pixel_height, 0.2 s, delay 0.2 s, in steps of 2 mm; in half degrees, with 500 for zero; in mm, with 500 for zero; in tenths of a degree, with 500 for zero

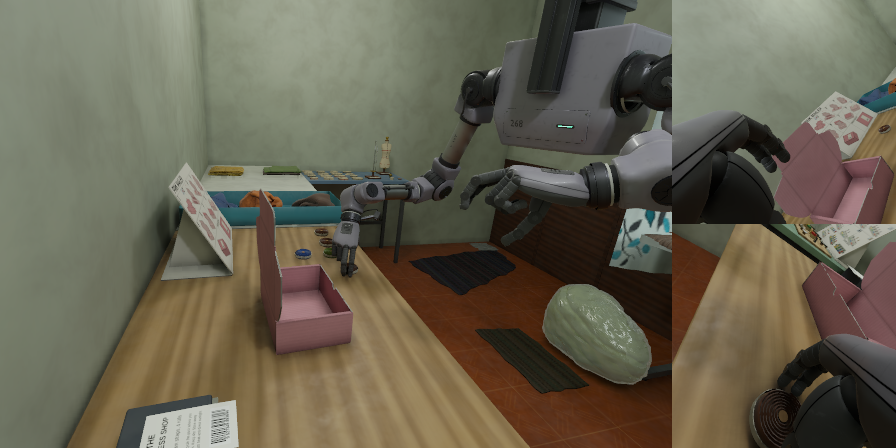R 68 461 1007, -1 100 0, -19 0 -98, 72, tips 15 3 125, 24 90 126, 5 90 125, -11 40 66, -27 38 59. L 259 157 555, -51 82 27, 74 57 -36, 72, tips 15 -3 124, 24 -90 125, 5 -90 125, -11 -40 66, -27 -38 59. Base. Camera 1256, 2 31 95, 100 -6 0

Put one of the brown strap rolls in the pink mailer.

R348265398500500500497t500502500i500498500m500497500r500500500l499500500 L487219550500500500501t500500500i500500500m500500500r500500501l500500500
